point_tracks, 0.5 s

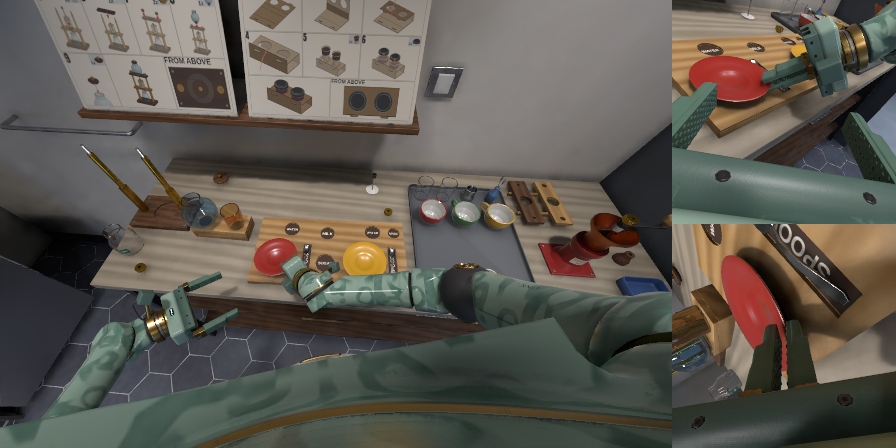R -139 129 735, -50 -8 86, 44 83 33, 7. L -269 170 617, 81 -35 47, 58 60 -55, 110. Base. Camera 724, 0 -57 -82
0: (303.1, 279.2, 0.632)
1: (284.2, 264.4, 0.731)
2: (288.9, 271.6, 0.740)
10: (167.7, 319.6, 0.560)
11: (233.1, 314.8, 0.581)
12: (214.7, 274.3, 0.653)
base: (0.000, 0.000, 0.000)

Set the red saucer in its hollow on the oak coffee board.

0: (304.6, 279.1, 0.625)
1: (285.3, 264.1, 0.724)
2: (291.2, 273.0, 0.735)
10: (167.8, 319.5, 0.560)
11: (233.1, 314.7, 0.581)
12: (214.8, 274.3, 0.653)
